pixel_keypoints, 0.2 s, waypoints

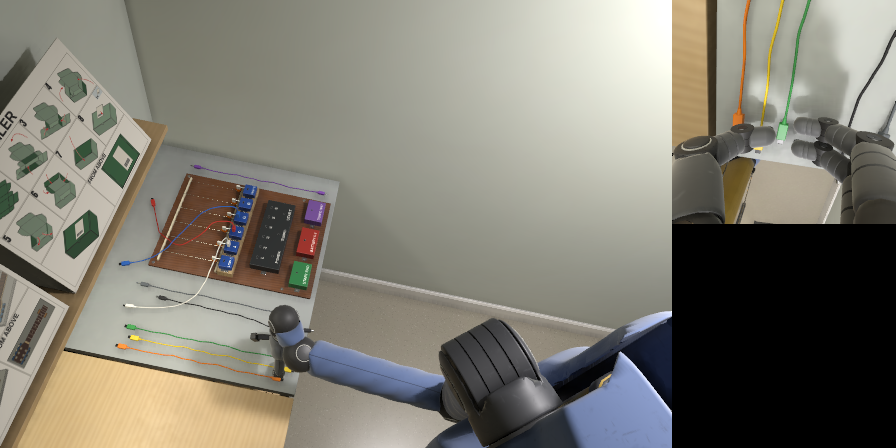R -163 388 1572, -12 55 83, 5 -83 56, 19, tips 0 -22 159, 15 20 160, -15 20 160. Base. Camera 1557, 12 -54 -83

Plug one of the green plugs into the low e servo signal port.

R443672501442704501444685501t500500500i500500500m500501500 B500500500
